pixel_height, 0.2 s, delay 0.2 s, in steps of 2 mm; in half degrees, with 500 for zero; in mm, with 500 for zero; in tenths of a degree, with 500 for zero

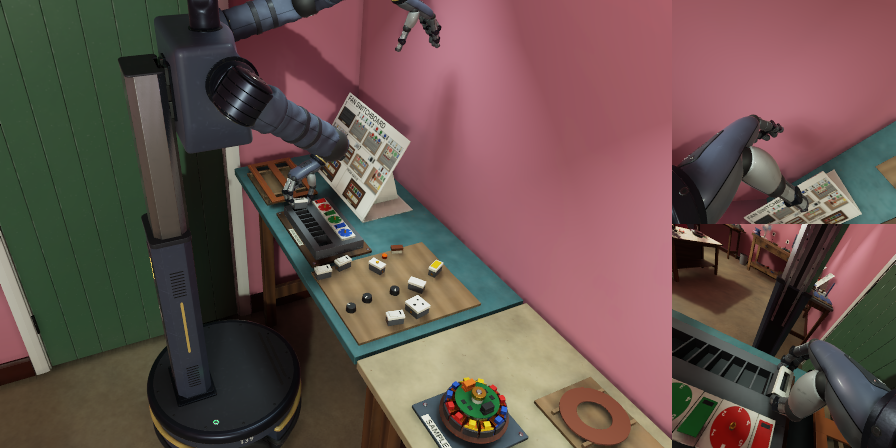R -85 988 1542, -6 96 -27, -91 -16 -37, 36, tips 15 21 124, 24 72 125, 7 72 125, -10 43 56, -22 41 51. L 237 482 1551, 0 100 0, -91 0 -41, 96, tips 15 12 123, 21 -106 124, 4 -106 125, -13 -107 122, -28 -104 102. Base. Camera 1853, 2 57 82, 100 -3 0

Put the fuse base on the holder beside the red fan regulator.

R299203429519498497485t502525493i499487497m499486495r500500500l500500500 L417044686 B500500500
